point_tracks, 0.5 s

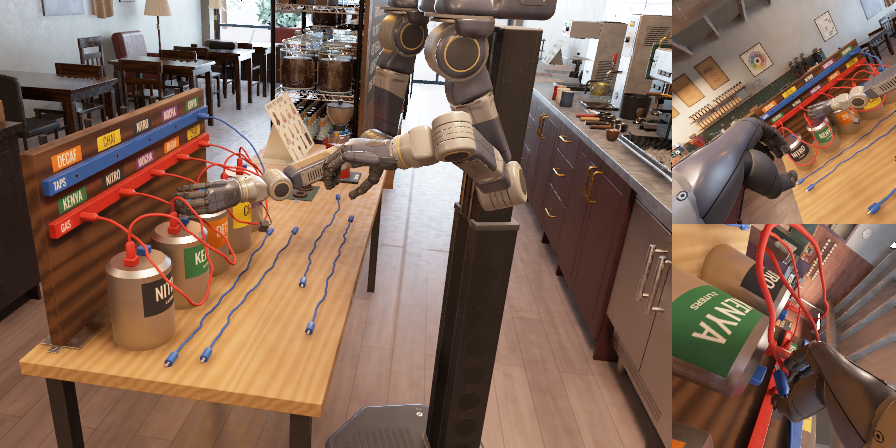R -373 -47 1387, -98 3 19, -17 28 -94, 28, tips 15 26 124, 21 69 125, 4 69 125, -13 66 122, -28 68 109. L 17 -71 1077, -44 70 56, 80 59 -10, 27, tips 15 -26 124, 21 -67 125, 4 -68 125, -13 -68 121, -27 -70 109. Base. Camera 734, 4 -93 -37
0: (228.5, 201.9, 1.365)
1: (186.0, 201.3, 1.410)
2: (177.7, 206.2, 1.365)
3: (0.015, 0.026, 0.124)
4: (0.021, 0.069, 0.125)
5: (0.004, 0.069, 0.125)
6: (-0.013, 0.066, 0.122)
7: (-0.028, 0.068, 0.109)
10: (374.4, 135.5, 1.009)
11: (353.8, 192.5, 1.074)
12: (333.9, 178.2, 1.079)
13: (0.015, -0.026, 0.124)
14: (0.021, -0.067, 0.125)
15: (0.004, -0.068, 0.125)
16: (-0.013, -0.068, 0.121)
17: (-0.027, -0.070, 0.109)
base: (0.000, 0.000, 0.000)

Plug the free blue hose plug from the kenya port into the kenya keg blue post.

0: (227.2, 195.2, 1.358)
1: (183.6, 201.6, 1.395)
2: (179.6, 200.9, 1.376)
3: (0.017, 0.043, 0.121)
4: (0.021, 0.059, 0.124)
5: (0.004, 0.062, 0.124)
6: (-0.013, 0.061, 0.122)
7: (-0.028, 0.063, 0.109)
10: (374.5, 135.6, 1.009)
11: (353.9, 192.6, 1.074)
12: (333.9, 178.2, 1.079)
